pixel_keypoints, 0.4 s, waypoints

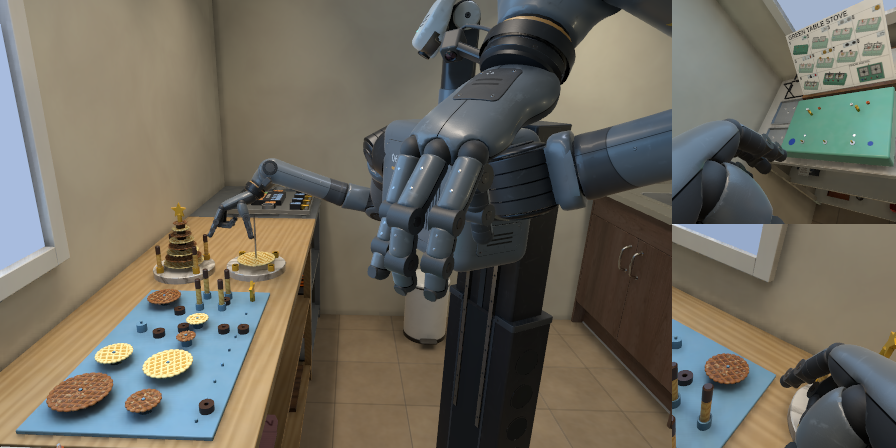R -312 29 1335, -5 100 -5, -99 -6 -11, 70, tips 17 -13 122, 29 104 124, 6 45 79, -13 41 72. L 82 17 346, -1 95 30, 73 -20 66, 96, tips 17 13 122, 29 -106 123, 6 -107 125, -18 -107 121. Base. Camera 596, 1 -95 -30

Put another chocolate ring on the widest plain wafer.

R390456477400518476375517477t500513501i499487500m500499496r500500495 L619287500 B500500500
